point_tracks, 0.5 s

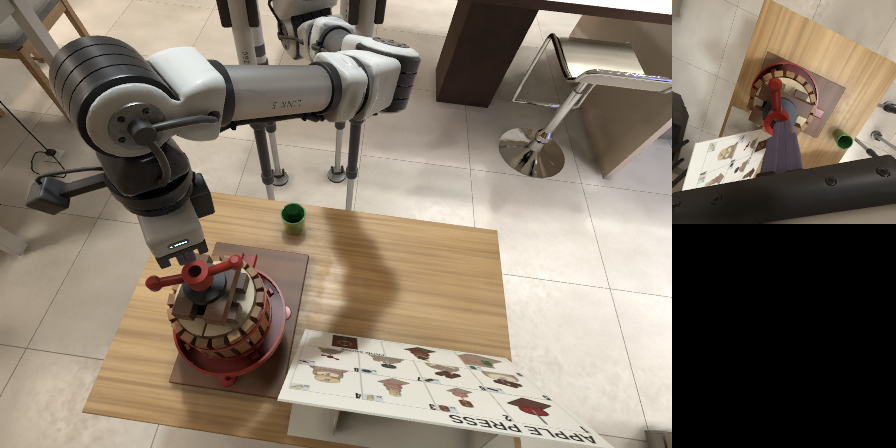R -186 36 437, -13 56 82, -49 -75 43, 0. Base. Camera 1504, 4 -50 -86
0: (156.5, 190.0, 0.339)
1: (186.0, 258.5, 0.433)
2: (181.0, 245.6, 0.441)
base: (0.000, 0.000, 0.000)

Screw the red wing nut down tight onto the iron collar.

0: (167.5, 166.9, 0.355)
1: (182.7, 247.7, 0.436)
2: (172.8, 237.8, 0.443)
